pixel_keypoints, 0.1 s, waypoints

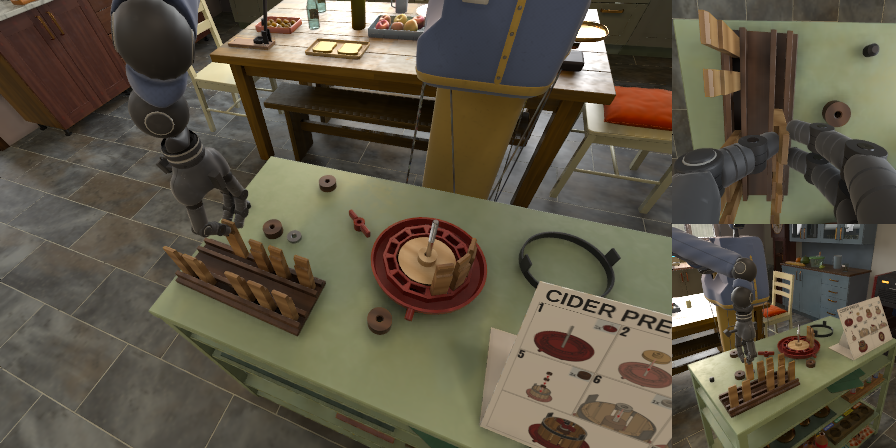R -223 -2 669, 10 61 79, 43 -74 51, 3, tips 0 -14 176, 15 11 178, -15 11 178. Camera 652, -9 -64 -77

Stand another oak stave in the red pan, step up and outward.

R355401428380476441386467437t500515493i500488495m500488495
